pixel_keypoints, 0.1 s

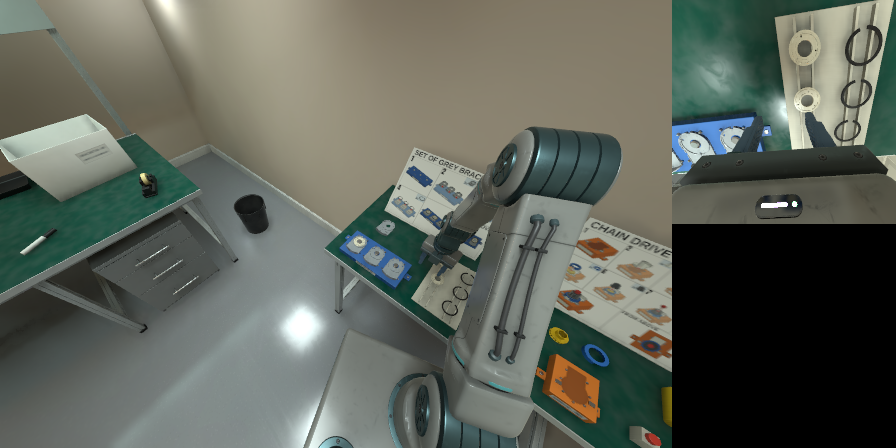R 334 150 791, -1 65 76, 73 53 -44, 60. Base. Camera 768, 0 -65 -76

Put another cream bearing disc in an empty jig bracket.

R616544498592562498612581498 B500500500
